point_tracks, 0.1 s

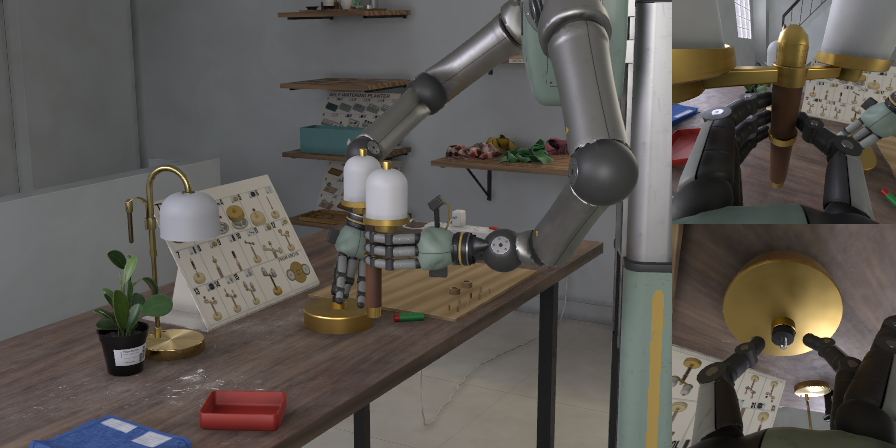R 6 146 2112, -27 95 16, 19 21 -96, 44, tips 0 -32 145, 23 103 129, 0 30 147, -23 101 130. L 73 38 1812, -95 -4 32, 32 -21 92, 22, tips 0 20 144, 23 -19 146, 0 -20 146, -23 -22 146. Base. Camera 653, -2 -98 -21
0: (353.6, 238.0, 2.093)
1: (335.1, 287.1, 2.143)
2: (341.0, 295.5, 2.081)
3: (0.000, -0.032, 0.145)
4: (0.023, 0.103, 0.129)
5: (0.000, 0.030, 0.147)
6: (-0.023, 0.101, 0.130)
10: (439.4, 246.8, 1.774)
11: (378.3, 241.3, 1.832)
12: (371.8, 246.6, 1.793)
13: (0.000, 0.020, 0.144)
14: (0.023, -0.019, 0.146)
15: (0.000, -0.020, 0.146)
16: (-0.023, -0.022, 0.146)
base: (0.000, 0.000, 0.000)

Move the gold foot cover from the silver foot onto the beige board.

0: (354.5, 243.8, 2.097)
1: (335.9, 292.8, 2.146)
2: (341.7, 301.2, 2.085)
4: (0.023, 0.104, 0.129)
5: (0.000, 0.029, 0.147)
6: (-0.023, 0.103, 0.129)
10: (439.6, 245.9, 1.774)
11: (377.4, 241.3, 1.825)
12: (373.2, 244.8, 1.799)
13: (0.000, -0.008, 0.132)
14: (0.023, -0.002, 0.140)
15: (0.000, -0.001, 0.139)
16: (-0.023, -0.004, 0.139)
